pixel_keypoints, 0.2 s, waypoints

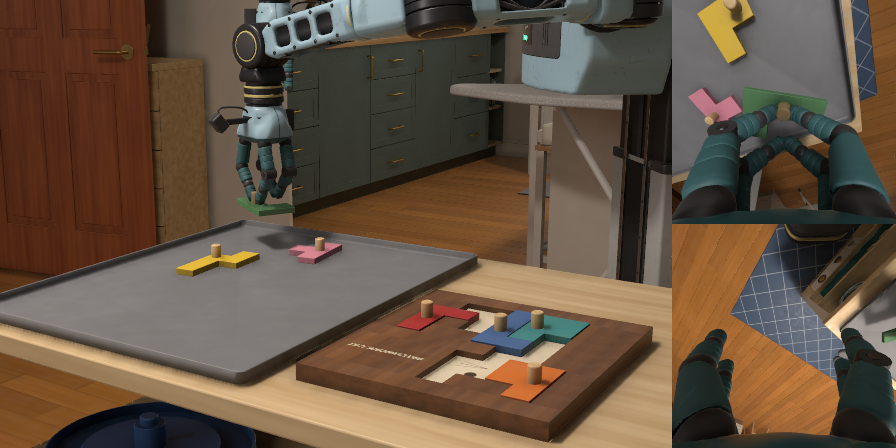R -106 -254 1788, 0 97 24, 11 24 -97, 112, tips 19 -66 131, 19 66 131, -19 66 131, -19 -66 131. L -106 -49 1549, 1 97 23, -57 -18 80, 7, tips 18 11 130, 19 -12 131, -19 -4 128, -19 6 128. Base. Camera 1188, -1 -97 -23

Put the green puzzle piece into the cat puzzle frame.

R438180500i500500500m500500500r500500500 L428333501426448499434451503t500480490i500531481m500522485r500477485 B500500500
